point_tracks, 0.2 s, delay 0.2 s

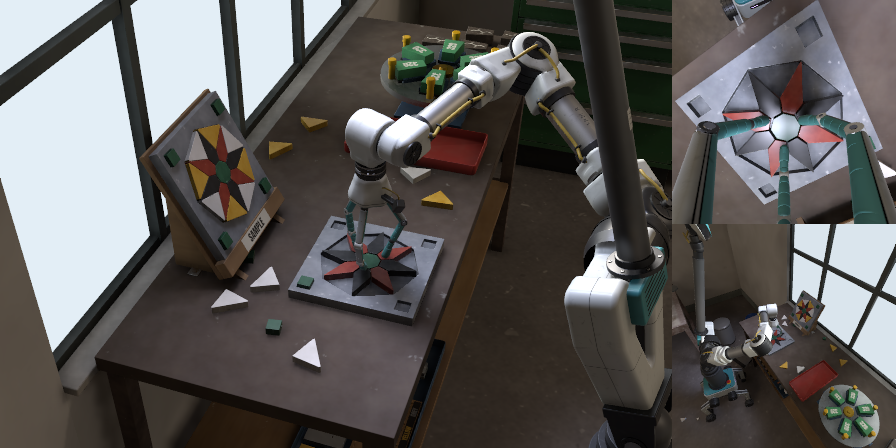R 68 63 1766, 1 79 61, -99 11 -12, 51, tips 0 -32 199, 28 16 200, -27 16 200. Base. Camera 1974, -1 -79 -61
0: (368.9, 206.9, 1.693)
1: (385.1, 252.1, 1.770)
2: (351.1, 256.0, 1.762)
3: (0.000, -0.032, 0.199)
4: (0.028, 0.016, 0.200)
5: (-0.027, 0.016, 0.200)
base: (0.000, 0.000, 0.000)

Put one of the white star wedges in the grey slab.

0: (355.4, 199.8, 1.676)
1: (370.1, 245.7, 1.754)
2: (340.1, 249.8, 1.745)
3: (0.000, -0.028, 0.198)
4: (0.022, 0.013, 0.198)
5: (-0.022, 0.012, 0.198)
